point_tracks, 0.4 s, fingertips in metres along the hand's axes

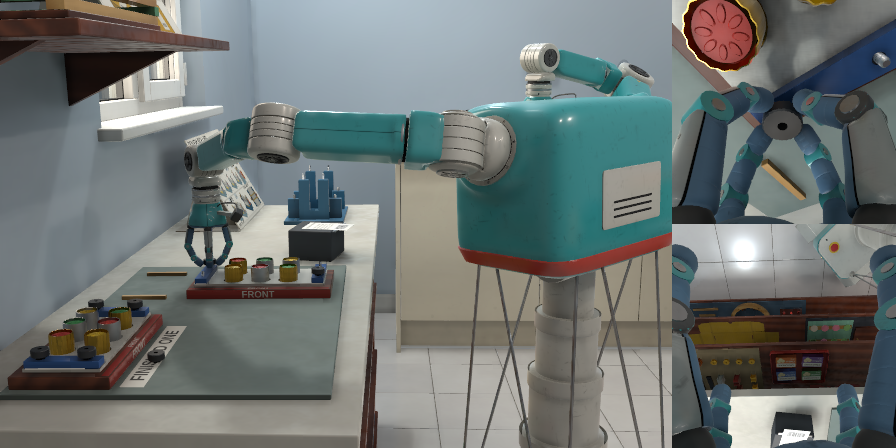R 480 -178 1832, 2 98 20, -77 14 -62, 126, tips 0 -73 123, 72 0 123, 0 72 123, -72 0 123. L -269 77 1631, 2 98 20, 15 19 -97, 24, tips 0 18 124, 19 0 124, 0 -20 124, -19 0 124. Base. Camera 457, -2 -98 -20
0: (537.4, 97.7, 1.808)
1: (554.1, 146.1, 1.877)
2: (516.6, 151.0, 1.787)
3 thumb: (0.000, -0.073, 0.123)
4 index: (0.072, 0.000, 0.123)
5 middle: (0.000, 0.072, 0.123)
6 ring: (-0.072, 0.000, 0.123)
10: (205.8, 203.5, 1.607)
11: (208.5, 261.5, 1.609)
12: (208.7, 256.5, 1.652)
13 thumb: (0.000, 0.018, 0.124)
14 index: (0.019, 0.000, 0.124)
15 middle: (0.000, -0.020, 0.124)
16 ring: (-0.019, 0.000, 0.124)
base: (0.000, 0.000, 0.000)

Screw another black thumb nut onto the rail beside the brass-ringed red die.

10: (205.8, 203.8, 1.606)
11: (203.6, 260.5, 1.621)
12: (213.6, 258.2, 1.640)
13 thumb: (0.000, 0.008, 0.119)
14 index: (0.005, 0.000, 0.117)
15 middle: (0.000, -0.004, 0.116)
16 ring: (-0.005, 0.000, 0.116)
